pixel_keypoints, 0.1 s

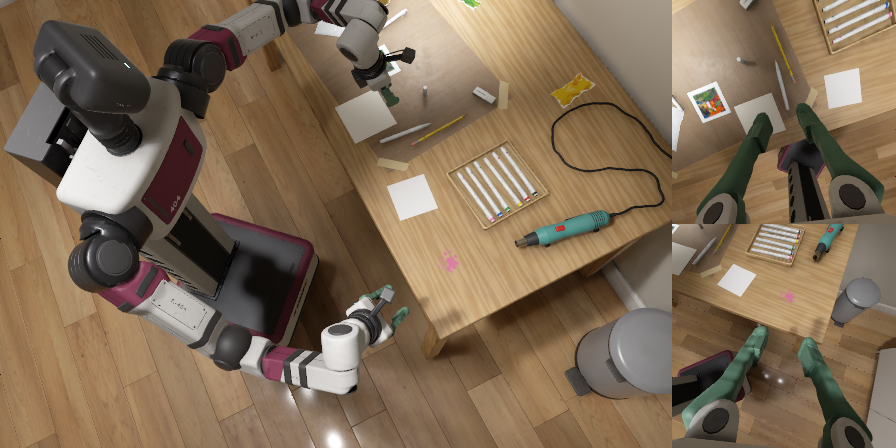R 117 162 1182, 51 -24 82, 59 79 -13, 40. L 120 -305 1332, 38 27 88, 33 85 -40, 32. Camera 2147, -9 -33 -94

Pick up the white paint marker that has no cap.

R529653517 L534271515555322514546297514
